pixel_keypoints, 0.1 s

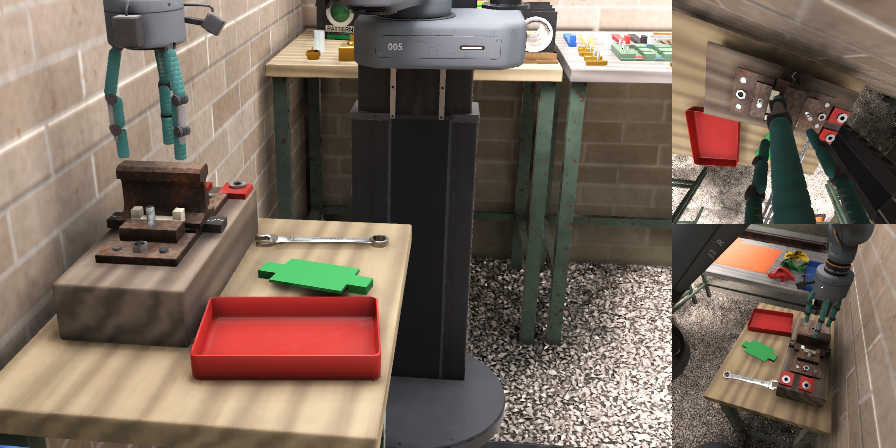R -244 -108 1122, 1 93 37, -79 -22 58, 76. Base. Camera 521, -1 -93 -37

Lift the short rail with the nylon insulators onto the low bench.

R313263503345403504300385504
